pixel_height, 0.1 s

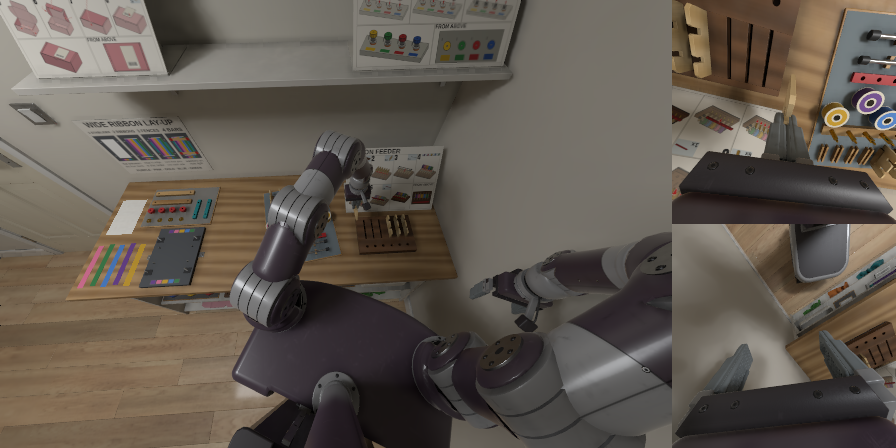R 417 609 129, 0 100 0, -93 0 36, 94. L 81 773 556, -1 100 9, -99 0 -11, 5. Base. Head 21 59. Camera 917, 0 86 51, 100 0 0

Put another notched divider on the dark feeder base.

R494299307500500500500 L367207145510503501495 B500500500
